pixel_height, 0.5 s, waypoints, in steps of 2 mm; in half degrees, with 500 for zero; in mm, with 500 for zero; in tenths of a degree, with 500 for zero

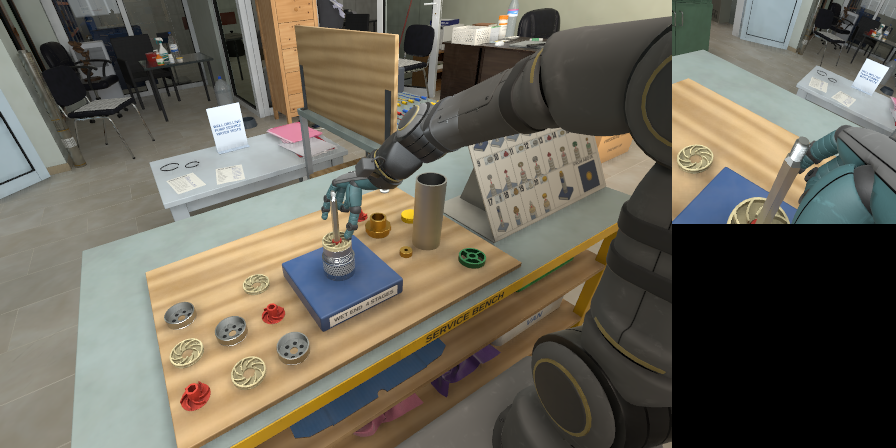R -24 340 510, -36 90 -23, -53 1 85, 43, tips 12 2 104, 12 78 105, 6 36 58. Base. Camera 1273, -4 56 83, 100 7 0

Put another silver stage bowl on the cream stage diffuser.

R305176515500503500501t500499500i500501500m500500504 B500500500
